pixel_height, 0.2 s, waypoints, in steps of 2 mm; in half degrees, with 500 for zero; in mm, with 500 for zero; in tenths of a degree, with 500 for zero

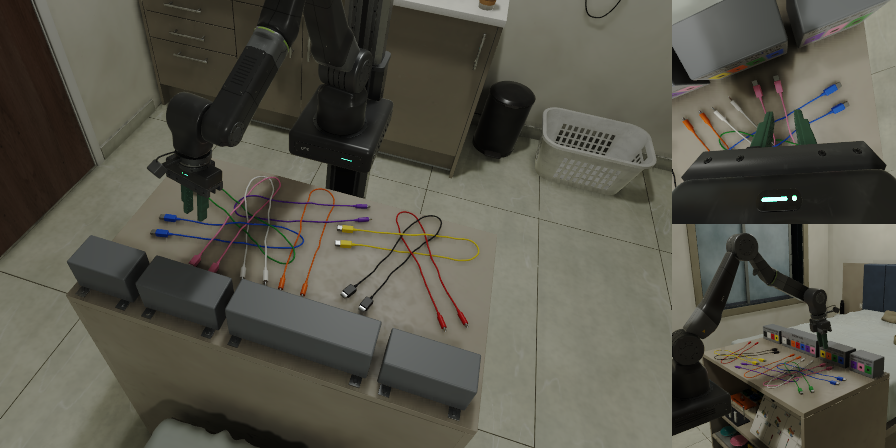R -247 756 711, -9 99 -15, -85 0 53, 29. Base. Camera 1739, 5 74 67, 100 -7 0

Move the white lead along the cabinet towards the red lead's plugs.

R198207489 B500500500
